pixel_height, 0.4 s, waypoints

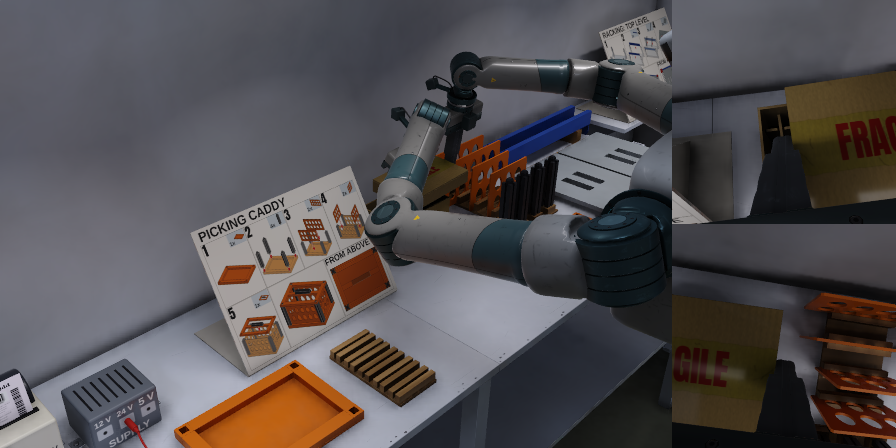R 264 817 1740, -8 98 16, 73 -4 68, 0. L 105 827 1592, -30 88 37, 73 -4 68, 0. Base. Camera 985, -1 49 87, 100 3 0

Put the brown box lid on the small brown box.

R447162169501499502500 L390194159501499500501 B500500500
